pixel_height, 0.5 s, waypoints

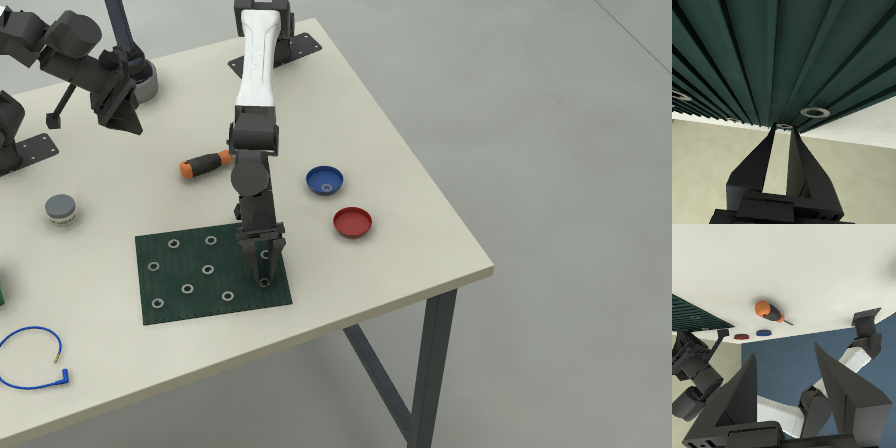R -338 1277 1427, 78 61 13, -22 8 97, 75. L -93 1382 1142, 14 70 -70, 98 0 19, 20. Camera 1398, 2 74 68, 100 -2 0

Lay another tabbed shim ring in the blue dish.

L263275019500500500496
